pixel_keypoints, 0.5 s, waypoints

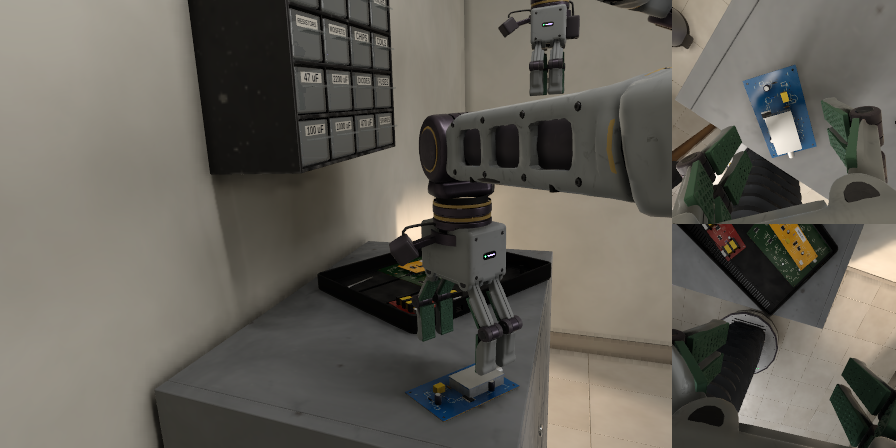R 391 -239 901, 7 97 22, 44 -23 87, 112. L 151 140 579, 7 97 23, -49 -17 85, 86. Camera 340, -7 -97 -22

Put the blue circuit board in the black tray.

R711203501707306500711306500 L622596518595708515657766517
